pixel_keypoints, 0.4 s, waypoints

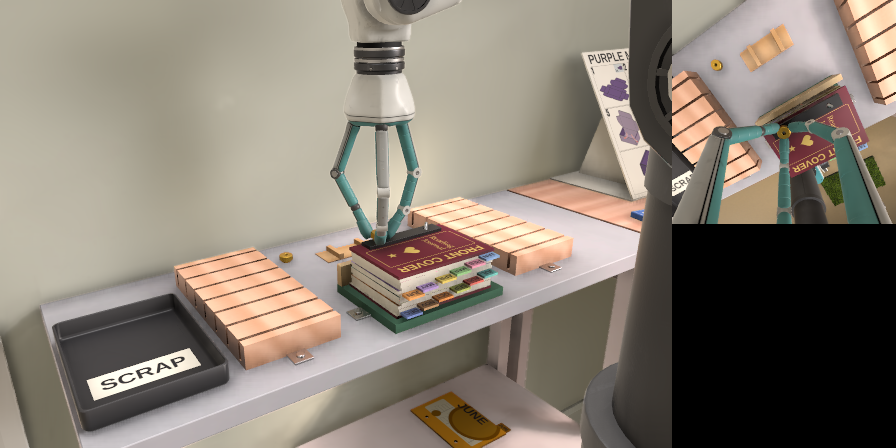R 56 11 760, 2 94 35, 88 15 -46, 15, tips 0 -14 199, 12 6 199, -11 7 200. Base. Camera 1144, -2 -94 -35

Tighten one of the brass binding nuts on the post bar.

R543376499541507502543516498t500508498i487495495m512492495
